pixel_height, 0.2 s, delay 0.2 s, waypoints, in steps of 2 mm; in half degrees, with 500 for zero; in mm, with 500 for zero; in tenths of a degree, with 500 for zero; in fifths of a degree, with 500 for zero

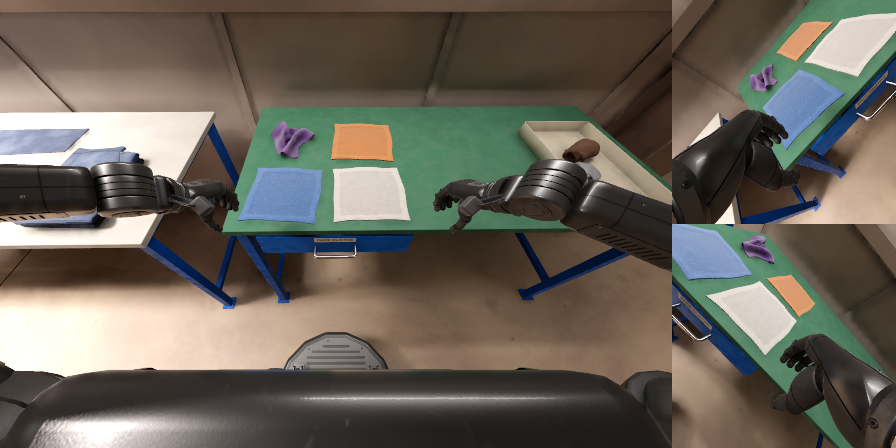R 273 441 328, 1 100 0, -26 0 97, 50, tips 15 15 124, 21 79 125, 4 80 125, -13 80 122, -28 82 109. L -270 441 328, 0 100 0, -26 0 -97, 50, tips 15 -14 124, 21 -79 125, 4 -79 125, -13 -80 122, -28 -82 109. Base. Head 0 54. Camera 1414, 0 82 57, 100 0 0

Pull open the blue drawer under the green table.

R446216486500499501501t500500500i500499500m500499500r500500500l500501500 L225216486500500500499t500500500i500500500m500500500r500500500l500500500 B482528507
